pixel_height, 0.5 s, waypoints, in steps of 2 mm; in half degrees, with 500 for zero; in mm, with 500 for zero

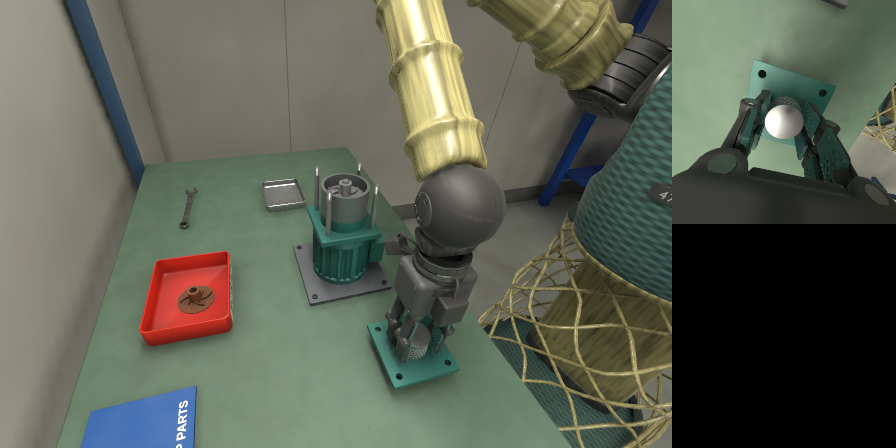R 135 416 275, 0 100 0, 96 0 29, 41. Camera 1234, 3 61 79, 100 -5 0

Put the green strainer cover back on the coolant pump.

R427264476500500500490
